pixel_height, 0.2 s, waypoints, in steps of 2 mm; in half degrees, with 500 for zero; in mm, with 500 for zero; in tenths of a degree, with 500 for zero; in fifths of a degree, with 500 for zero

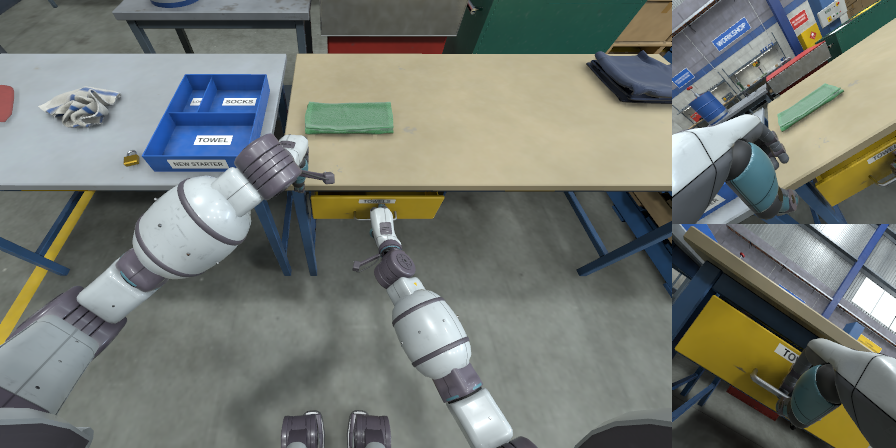R 132 781 500, 0 80 60, 0 -60 80, 0, tips 21 50 152, 27 68 155, 6 69 155. L -91 527 473, 0 98 19, 1 19 -98, 44, tips 22 -26 153, 30 -91 155, 6 -90 155. Base. Head 0 58. Camera 1439, 0 85 53, 100 0 0

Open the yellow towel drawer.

R375225330499500500500t504528487i502475489m501488494 L300175457500500500501t500500500i499500500m500500500 B500500500 E501500
